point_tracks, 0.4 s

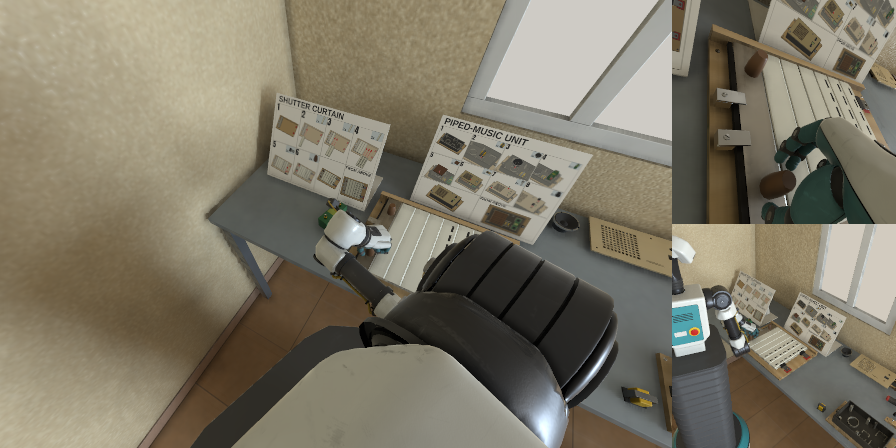R 106 75 821, 0 58 81, 89 -37 26, 42, tips 15 18 124, 24 75 126, 6 75 125, -10 40 66, -22 39 59. Base. Head -42 54. Camera 1542, 0 -58 -81
0: (374.6, 224.7, 0.724)
1: (361.1, 251.6, 0.813)
2: (378.6, 243.6, 0.830)
3: (0.015, 0.018, 0.124)
4: (0.024, 0.075, 0.126)
5: (0.006, 0.075, 0.125)
6: (-0.010, 0.040, 0.066)
7: (-0.022, 0.039, 0.059)
base: (0.000, 0.000, 0.000)
head: (-0.732, 0.944)

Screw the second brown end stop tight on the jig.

0: (377.3, 215.7, 0.685)
1: (363.2, 249.3, 0.766)
2: (380.2, 231.2, 0.801)
3: (0.015, 0.007, 0.124)
4: (0.024, 0.087, 0.126)
5: (0.006, 0.087, 0.125)
7: (-0.021, 0.039, 0.060)
